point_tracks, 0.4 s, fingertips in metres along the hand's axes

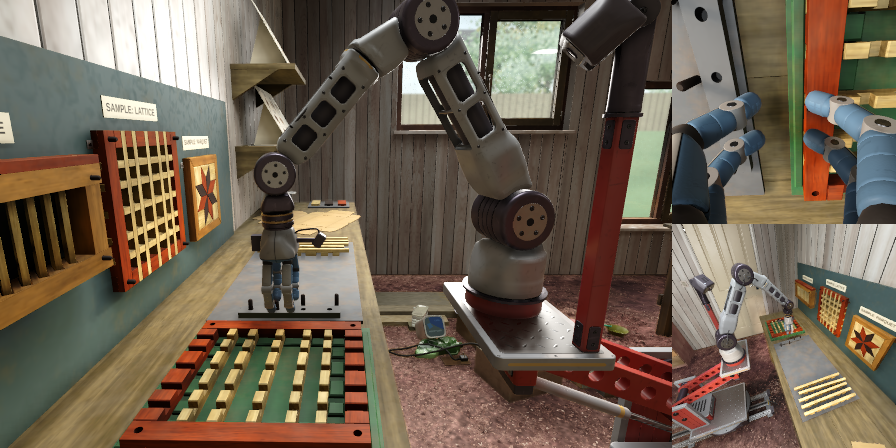R -105 151 761, 3 97 22, -4 22 -97, 35, tips 19 -26 146, 18 25 146, -18 25 147, -18 -26 147. Camera 1245, 0 -97 -23
0: (278.3, 240.5, 0.734)
1: (284.7, 293.1, 0.788)
2: (279.8, 304.7, 0.734)
3 thumb: (0.019, -0.026, 0.146)
4 index: (0.018, 0.025, 0.146)
5 middle: (-0.018, 0.025, 0.147)
6 ring: (-0.018, -0.026, 0.147)

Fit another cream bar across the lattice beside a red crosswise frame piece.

0: (284.9, 227.8, 0.836)
1: (289.7, 275.0, 0.890)
2: (285.9, 284.1, 0.836)
3 thumb: (0.019, -0.025, 0.146)
5 middle: (-0.018, 0.026, 0.147)
